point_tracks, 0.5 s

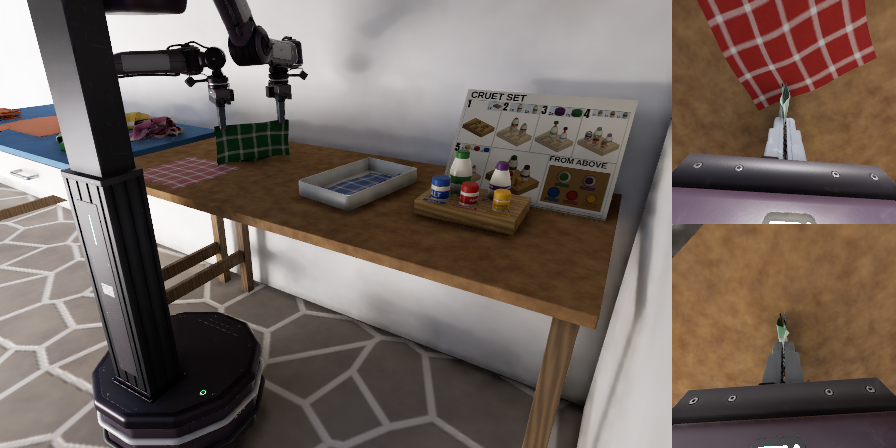R -192 -367 1537, 1 91 41, 43 37 -82, 2. L -377 -328 1457, 1 91 41, -44 -37 82, 2. Base. Camera 1232, -1 -91 -41
0: (278.2, 82.5, 1.488)
1: (279.2, 117.7, 1.546)
2: (281.2, 118.8, 1.528)
10: (217.3, 86.6, 1.407)
11: (220.8, 123.6, 1.466)
12: (222.3, 124.8, 1.448)
base: (0.000, 0.000, 0.000)

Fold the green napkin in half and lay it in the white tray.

0: (278.2, 82.4, 1.488)
1: (279.2, 117.6, 1.546)
2: (281.4, 118.7, 1.528)
10: (217.4, 86.6, 1.407)
11: (220.8, 123.6, 1.466)
12: (222.4, 124.9, 1.447)
base: (-0.027, -0.123, 0.088)
